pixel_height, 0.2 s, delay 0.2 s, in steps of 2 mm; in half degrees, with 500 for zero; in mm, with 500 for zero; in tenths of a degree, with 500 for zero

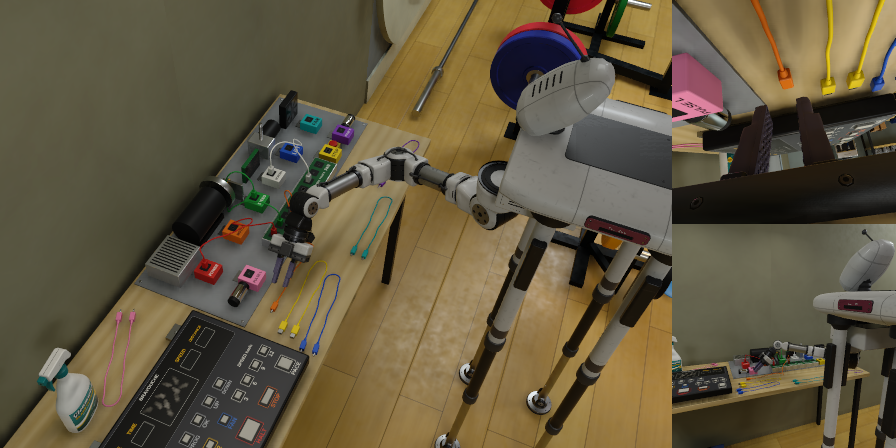R -90 1500 1106, -27 71 -65, 92 0 -39, 23. Base. Camera 2415, 3 75 66, 100 -4 0

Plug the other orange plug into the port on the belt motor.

R275297442500498500500 B500500500
